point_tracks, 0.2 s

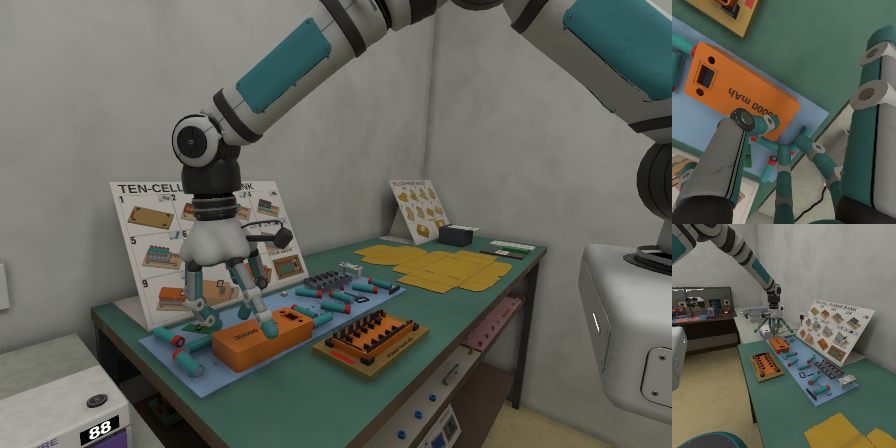R -164 137 498, 5 98 18, -89 12 -44, 28, tips 0 -22 147, 113 -37 129, 13 17 146, -13 18 146, -113 -37 129. Base. Camera 305, 3 -99 -16
0: (217.5, 235.9, 0.476)
1: (242.5, 309.7, 0.508)
2: (209.5, 317.4, 0.487)
3: (0.000, -0.022, 0.147)
4: (0.113, -0.037, 0.129)
5: (0.013, 0.017, 0.146)
6: (-0.013, 0.018, 0.146)
7: (-0.113, -0.037, 0.129)
base: (0.000, 0.000, 0.000)

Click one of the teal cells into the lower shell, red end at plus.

0: (202.9, 236.8, 0.466)
1: (229.7, 310.4, 0.503)
2: (195.8, 319.8, 0.478)
4: (0.112, -0.037, 0.130)
5: (0.013, 0.018, 0.146)
